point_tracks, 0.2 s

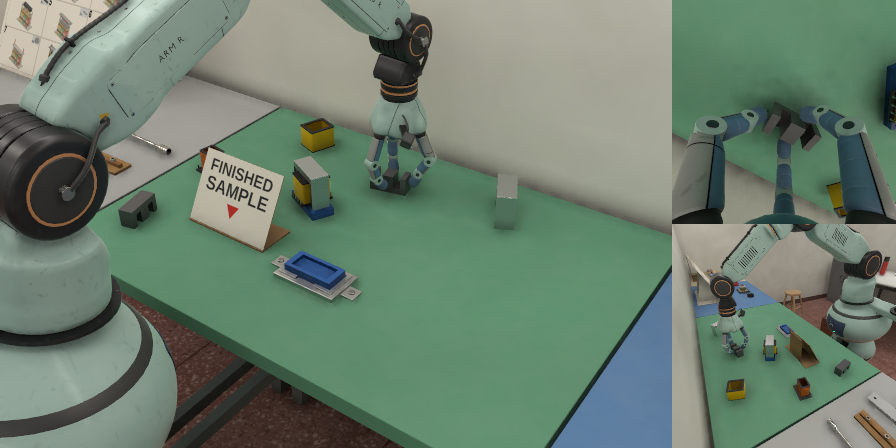R 103 -83 1412, 2 83 56, -91 -22 35, 44, tips 0 -30 146, 25 15 148, -26 15 148. Base. Camera 757, -2 -83 -56
0: (397.5, 110.7, 1.344)
1: (413.3, 178.0, 1.401)
2: (378.4, 170.5, 1.423)
3: (0.000, -0.030, 0.146)
4: (0.025, 0.015, 0.148)
5: (-0.026, 0.015, 0.148)
base: (0.000, 0.000, 0.000)

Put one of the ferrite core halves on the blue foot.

0: (397.5, 110.6, 1.344)
1: (411.6, 177.6, 1.402)
2: (380.1, 170.9, 1.422)
3: (0.000, -0.031, 0.147)
4: (0.021, 0.012, 0.148)
5: (-0.021, 0.012, 0.148)
